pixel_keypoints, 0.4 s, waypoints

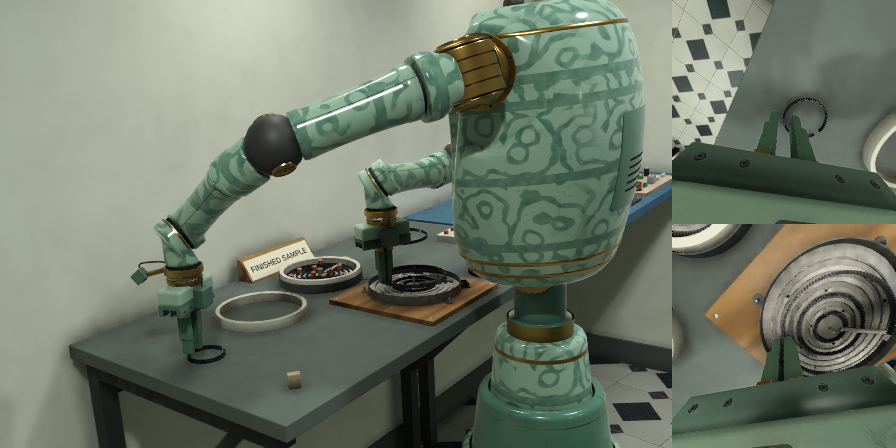R 105 114 1601, 8 97 23, 92 -16 36, 3. L -260 219 1357, 6 97 24, 37 -25 89, 16. Base. Camera 551, -7 -97 -23

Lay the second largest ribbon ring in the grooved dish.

R544503501542585500554581502 L349585500 B500500500
